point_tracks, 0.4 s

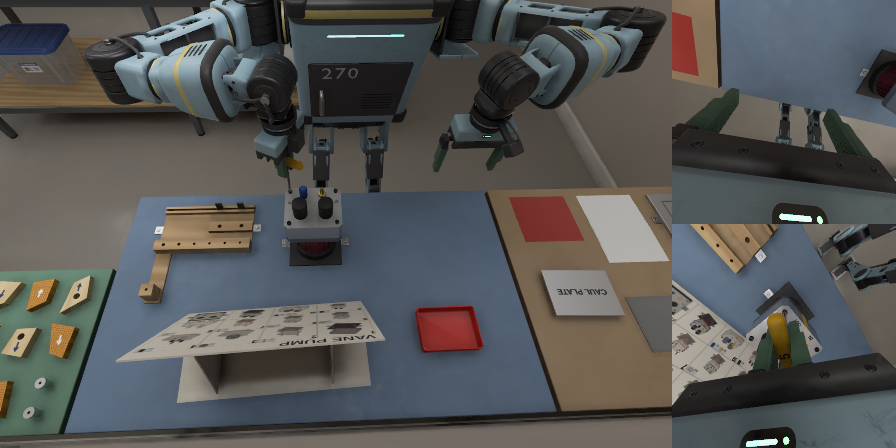R -110 -122 731, -3 53 85, 41 -77 49, 15. L 280 -130 735, -2 52 85, -100 3 -5, 110. Base. Camera 1643, 2 -52 -85
0: (278.2, 124.2, 0.629)
1: (280.5, 172.7, 0.722)
2: (288.2, 161.7, 0.739)
10: (485.1, 120.9, 0.632)
11: (433.7, 164.4, 0.732)
12: (491.9, 162.8, 0.738)
base: (0.000, 0.000, 0.000)

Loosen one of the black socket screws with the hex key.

0: (278.1, 127.8, 0.631)
1: (285.3, 173.3, 0.728)
2: (283.8, 166.3, 0.739)
10: (484.9, 121.1, 0.632)
11: (433.6, 164.5, 0.732)
12: (491.8, 163.0, 0.738)
